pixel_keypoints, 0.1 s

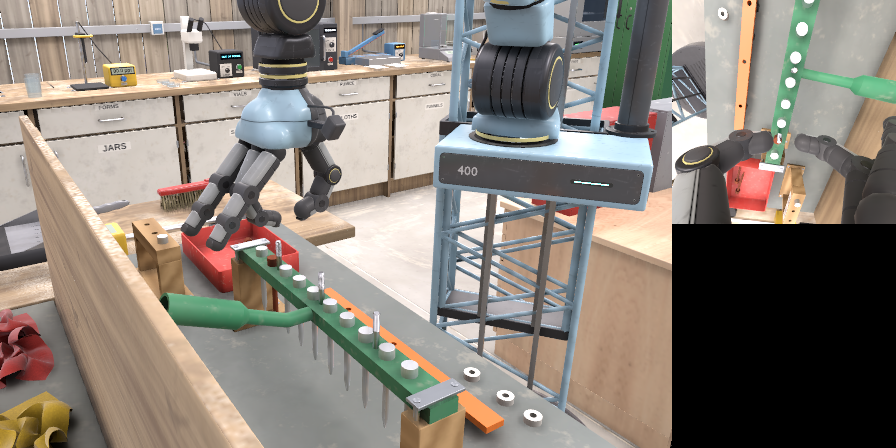R -64 -6 801, 0 94 35, -76 23 -60, 25, tips 0 -25 158, 30 124 157, 0 23 160, -30 125 156. Camera 495, -1 -93 -36

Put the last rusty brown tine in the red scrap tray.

R434365553452486549422496553t500500500i500501499m500501500r500499501
